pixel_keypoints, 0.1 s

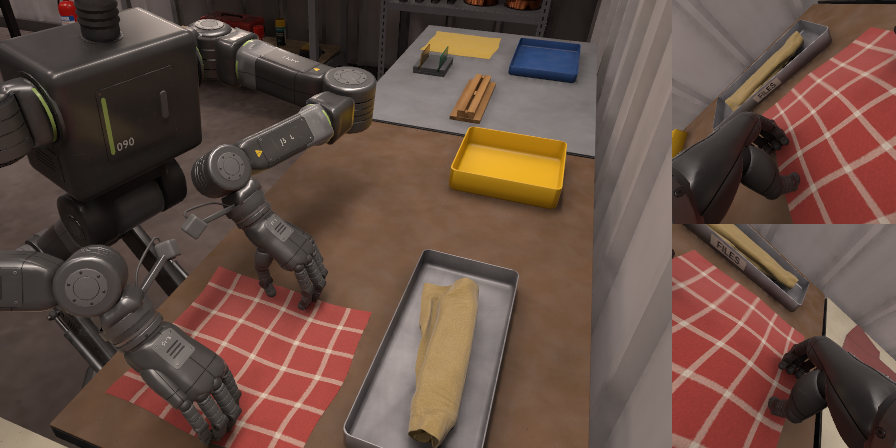R -167 235 683, 1 81 59, 92 23 -33, 43, tips 14 17 124, 21 75 126, 4 75 125, -13 76 122, -27 78 109. L -77 114 849, 1 81 59, -92 -23 33, 43, tips 15 -17 124, 21 -76 125, 4 -76 125, -13 -76 121, -27 -78 109. Base. Camera 607, 0 -81 -59

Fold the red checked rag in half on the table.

R354681504353763502388785507t501505500i500494500m500495500r500495500l500495500 L446518503440602500464613507t500496500i500504500m500503500r500505500l500504500 B500500500
